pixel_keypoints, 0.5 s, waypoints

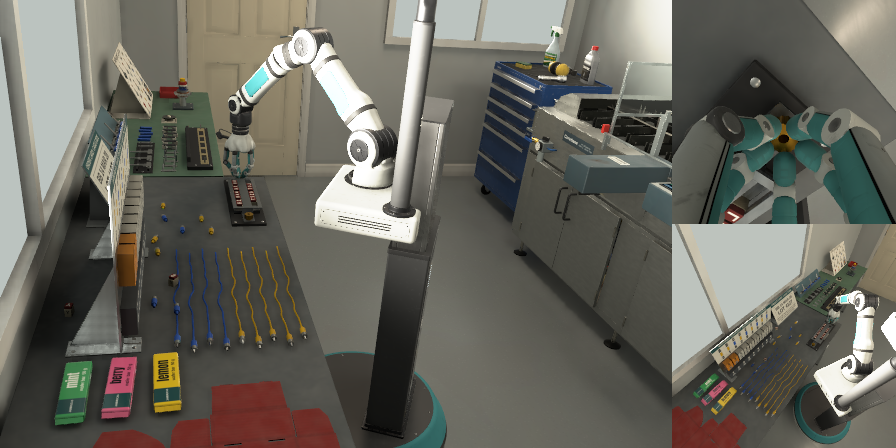R -345 -184 2294, -8 90 42, 100 5 8, 18, tips 0 -17 147, 16 -5 147, 9 14 147, -9 14 146, -16 -5 147. Base. Camera 883, 8 -90 -42

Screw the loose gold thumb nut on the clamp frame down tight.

R404374500397419503410423496t500500500i501499500m499500500r500500500l497496502 B500501500
